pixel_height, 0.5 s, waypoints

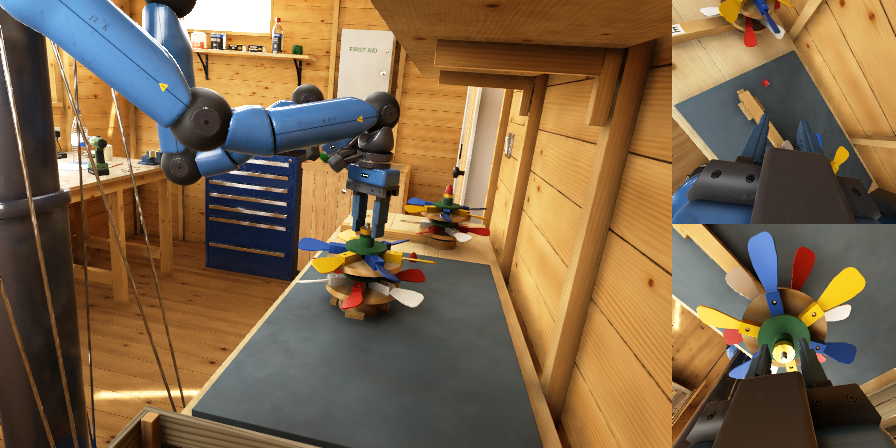R 83 245 847, 0 100 1, 70 0 -71, 40. L 88 177 1074, 68 73 8, 46 -34 -82, 41. Base. Camera 432, 2 27 96, 100 -8 0

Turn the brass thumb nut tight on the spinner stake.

R367227187499374500500 L365174255 B500500500
